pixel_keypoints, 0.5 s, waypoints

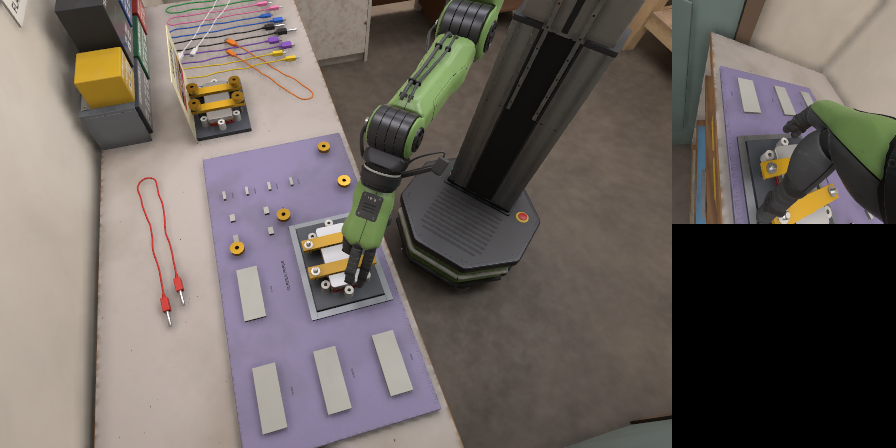R 57 51 720, -1 52 85, -40 78 -48, 96, tips 15 -12 123, 23 104 125, 6 105 126, -10 40 66. Base. Camera 728, 1 -51 -86

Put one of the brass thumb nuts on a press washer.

R534471514538497504519559520t500517501i500484501m500484500r500500499 B500500500
